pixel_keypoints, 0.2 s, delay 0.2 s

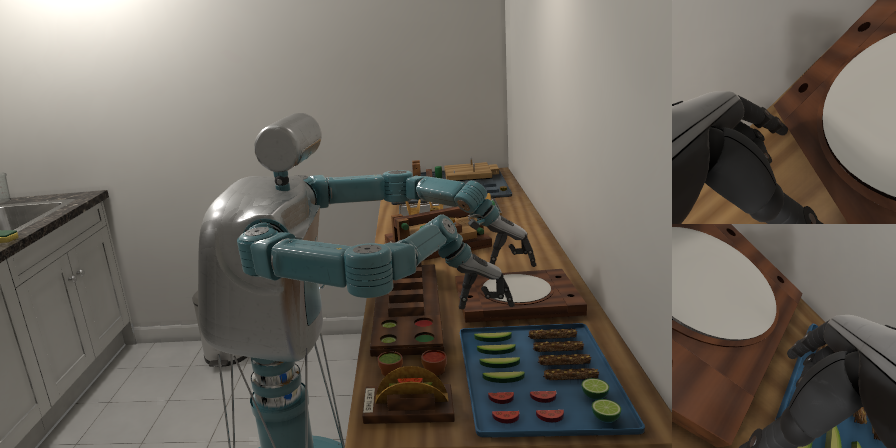R 364 193 1456, 12 94 31, 98 -7 -17, 70, tips 16 -11 123, 15 105 124, 6 43 75. L 494 106 1673, 13 94 31, -98 8 17, 69, tips 15 13 123, 23 -99 126, 6 -44 75. Base. Camera 734, -11 -94 -31

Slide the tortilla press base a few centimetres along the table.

R646543497628613498669610497t499499500i500500500m501500500 L674489498657551499694548498t501499500i494494498m500500500 B500500500
